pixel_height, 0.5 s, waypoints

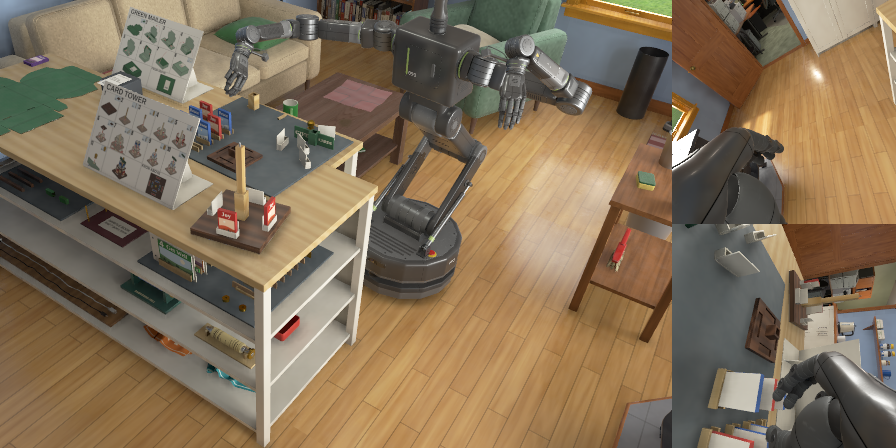R -334 1026 2147, -57 78 -25, 40 -1 -92, 25, tips 14 27 124, 24 67 126, 7 66 125, -10 40 66, -22 39 60. L 597 889 1795, 0 100 0, 17 0 98, 96, tips 15 12 123, 21 -106 124, 4 -106 125, -13 -107 122, -28 -104 102. Base. Camera 1183, 4 60 80, 100 -7 0

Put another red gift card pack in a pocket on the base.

R216094138501567497501t500500500i500500500m500500500r500501500l500500500 L501115294 B500500500
